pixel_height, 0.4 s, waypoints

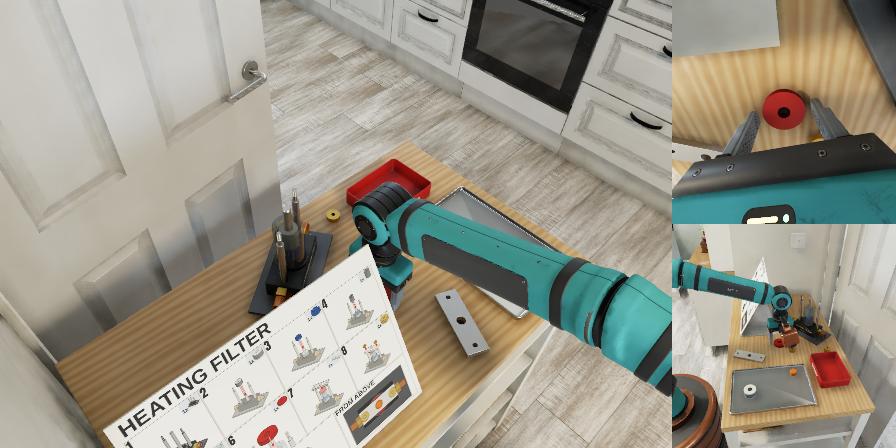R 79 873 593, 0 100 0, -75 0 66, 72. Camera 893, 0 75 66, 100 0 0

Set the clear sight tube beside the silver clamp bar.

R358245162500475500500
